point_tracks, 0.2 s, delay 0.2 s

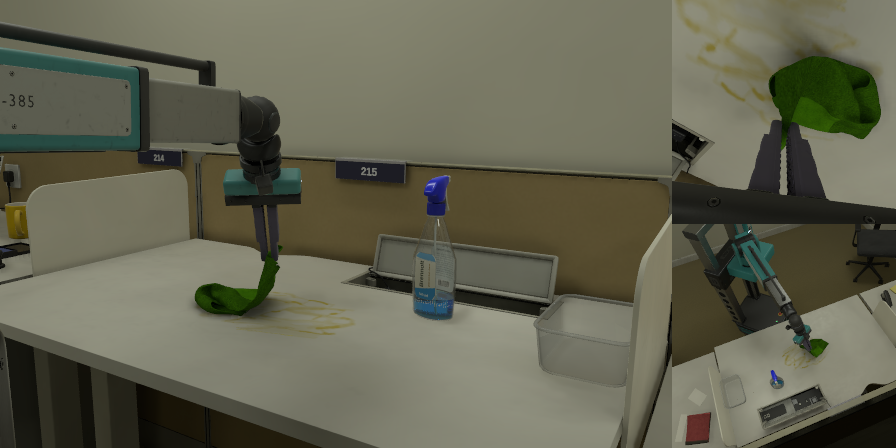R -123 53 1164, 2 83 56, -100 3 -1, 7. Camera 372, 0 -98 -18
0: (263.3, 196.3, 1.097)
1: (275.9, 251.4, 1.165)
2: (261.3, 251.7, 1.164)

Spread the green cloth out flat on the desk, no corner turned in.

0: (215.3, 175.6, 1.120)
1: (230.1, 231.1, 1.186)
2: (219.5, 231.6, 1.186)
